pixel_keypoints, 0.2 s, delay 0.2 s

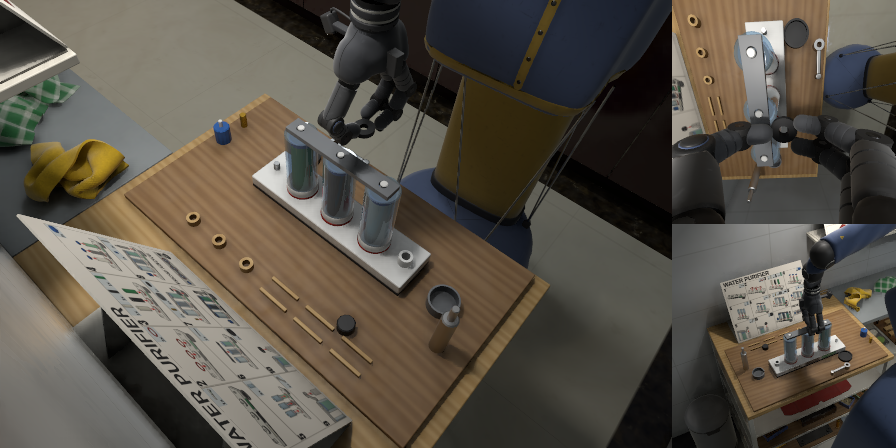R 43 -145 756, -2 59 81, 74 -53 41, 22, tips 0 -25 159, 15 20 160, -15 20 160. Camera 760, 4 -58 -82

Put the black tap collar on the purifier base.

R459220547455326547469315538t500506497i500494498m500495497
